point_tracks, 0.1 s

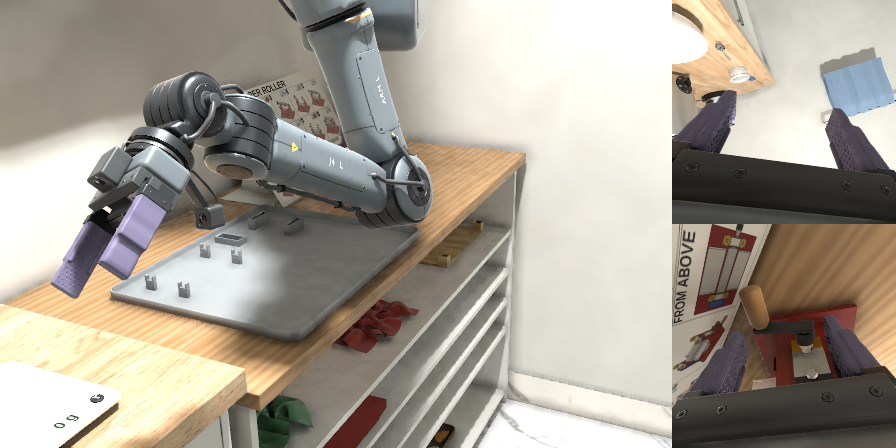R 67 -225 2152, 7 98 19, 98 -10 16, 80. L -224 44 733, -31 79 -53, 65 -22 -72, 94. Base. Camera 1499, -4 -93 -35
0: (357.1, 94.9, 2.129)
1: (341.7, 141.3, 2.144)
2: (377.7, 138.3, 2.160)
10: (148.8, 171.8, 0.797)
11: (120.4, 258.4, 0.692)
12: (66.7, 281.0, 0.774)
base: (0.000, 0.000, 0.000)

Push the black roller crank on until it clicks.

0: (359.3, 91.3, 2.139)
1: (344.0, 137.4, 2.154)
2: (379.8, 134.5, 2.170)
10: (148.8, 171.9, 0.797)
11: (120.4, 258.5, 0.692)
12: (66.7, 281.1, 0.774)
